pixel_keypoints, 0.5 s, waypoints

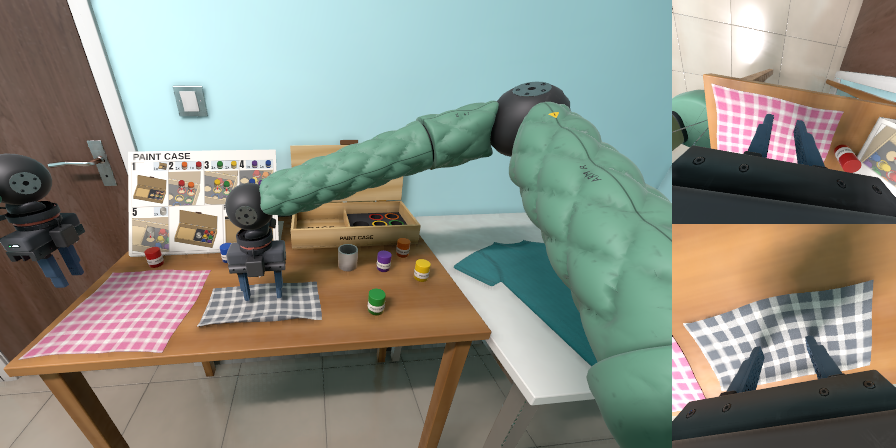R -162 153 612, 0 89 45, 99 -5 11, 59. L -561 108 576, -1 89 45, -3 -45 89, 30. Base. Camera 1244, 0 -89 -46

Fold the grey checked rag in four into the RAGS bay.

R421543515 L205499497242565498222587498 B500500500
